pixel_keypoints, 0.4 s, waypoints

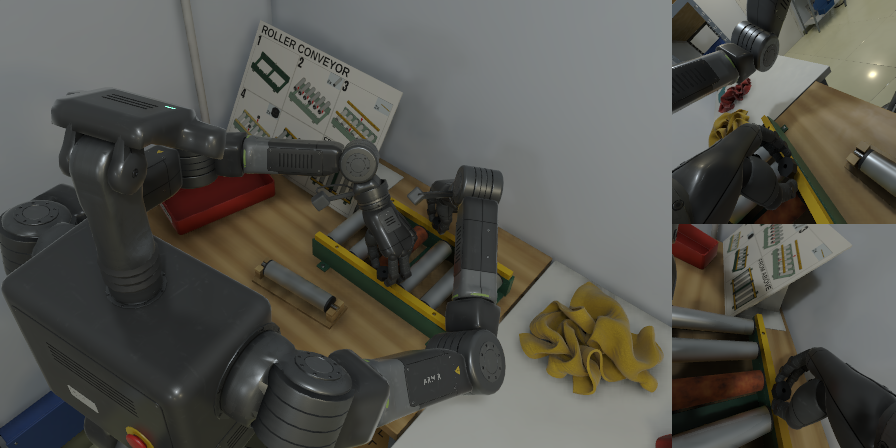R 211 -2 1296, -1 69 72, -14 -72 68, 20, tips 15 31 124, 25 66 125, 5 66 125, -10 40 58, -21 40 53. L 90 89 1207, -2 68 73, -61 -59 53, 31, tips 14 -24 124, 24 -70 125, 6 -70 125, -10 -42 59, -22 -41 54. Base. Camera 1026, 1 -68 -73

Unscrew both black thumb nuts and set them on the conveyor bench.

R611432499608501506597492494t501515495i498491497m500492497r500500500l500500500 L552505499548557499547583498t501497500i500504500m501505500r500502507l501502506 B500500500
